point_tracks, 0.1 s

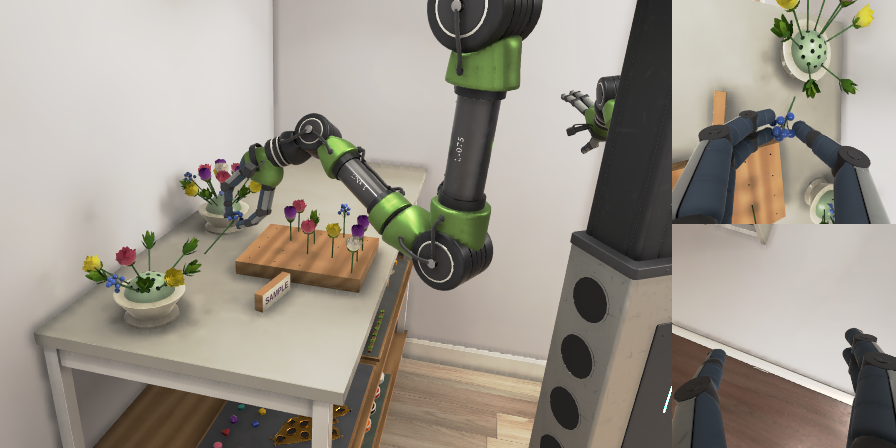R 623 -261 1469, -6 -18 98, -36 -92 -19, 126, tips 0 -75 146, 12 74 147, -12 74 147. L -200 -15 1150, -49 84 24, -82 -53 19, 18, tips 0 18 145, 12 -18 147, -12 -17 147. Base. Camera 1471, 3 -92 -39
0: (601.0, 122.0, 1.352)
1: (584.5, 148.4, 1.483)
2: (568.9, 94.6, 1.456)
3: (0.000, -0.075, 0.146)
4: (0.012, 0.074, 0.147)
5: (-0.012, 0.074, 0.147)
10: (263.0, 164.0, 1.121)
11: (228.3, 210.3, 1.154)
12: (243.2, 220.4, 1.146)
13: (0.000, 0.018, 0.145)
14: (0.012, -0.018, 0.147)
15: (-0.012, -0.017, 0.147)
base: (0.000, 0.000, 0.000)

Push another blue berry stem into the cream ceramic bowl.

0: (600.9, 122.0, 1.352)
1: (584.4, 148.4, 1.484)
2: (568.8, 94.6, 1.456)
10: (254.4, 174.6, 1.096)
11: (216.9, 221.1, 1.121)
12: (226.2, 228.2, 1.118)
13: (0.000, 0.013, 0.143)
14: (0.012, -0.013, 0.145)
15: (-0.012, -0.013, 0.145)
